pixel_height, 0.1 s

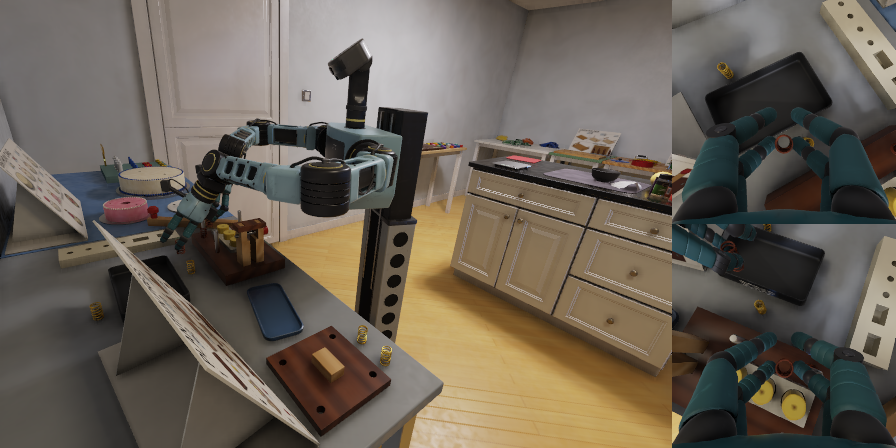R -366 365 891, -26 83 -50, -88 1 47, 14, tips 19 -15 130, 19 15 130, -19 17 131, -19 -17 131. L -381 365 723, -56 82 -10, -19 0 98, 14, tips 19 15 131, 19 -15 131, -19 -16 131, -19 16 131. Base. Camera 494, 3 38 92, 100 -7 0

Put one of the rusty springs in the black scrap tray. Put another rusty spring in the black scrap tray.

R183226114499520502500t500500501i500500501m500498500r500502500 L148256110500508501499t500500500i500500500m500505499r500495499 B500500500
